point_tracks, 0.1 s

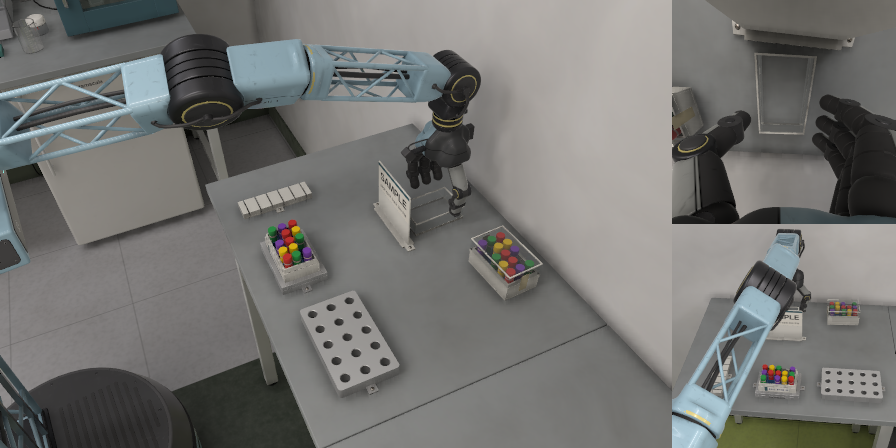R 228 -73 1295, 5 71 70, -43 -62 66, 90, tips 0 -58 176, 30 55 178, 0 55 178, -30 55 178. Base. Camera 910, -5 -73 -68
0: (443.8, 145.4, 1.211)
1: (453.5, 204.6, 1.258)
2: (426.0, 175.3, 1.331)
3: (0.000, -0.058, 0.176)
4: (0.030, 0.055, 0.178)
5: (0.000, 0.055, 0.178)
6: (-0.030, 0.055, 0.178)
base: (0.000, 0.000, 0.000)

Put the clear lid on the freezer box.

0: (443.3, 153.9, 1.224)
1: (453.0, 212.2, 1.272)
2: (425.7, 182.8, 1.345)
3: (0.000, -0.057, 0.176)
5: (0.000, 0.056, 0.178)
